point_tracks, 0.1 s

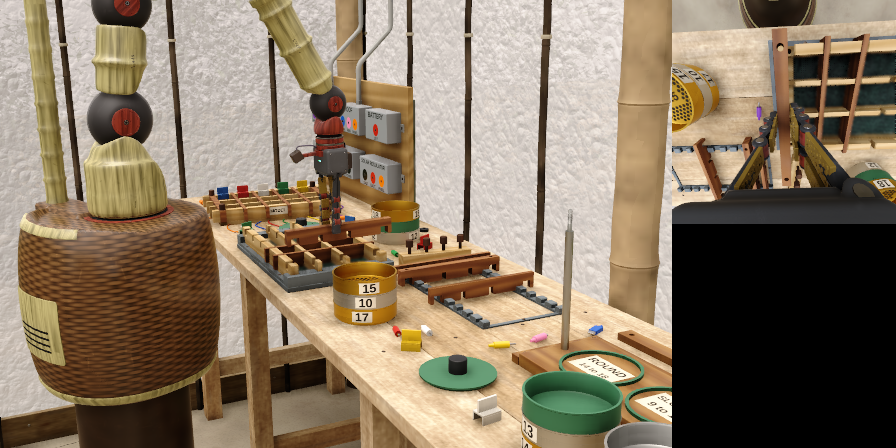R -6 0 1888, 4 97 24, -38 -21 90, 17. Base. Camera 605, -3 -97 -25
0: (330.1, 171.7, 1.859)
1: (335.6, 224.7, 1.871)
2: (329.5, 221.3, 1.905)
base: (0.000, 0.000, 0.000)

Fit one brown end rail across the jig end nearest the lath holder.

0: (325.6, 182.0, 1.873)
1: (330.1, 234.2, 1.889)
2: (325.3, 231.2, 1.916)
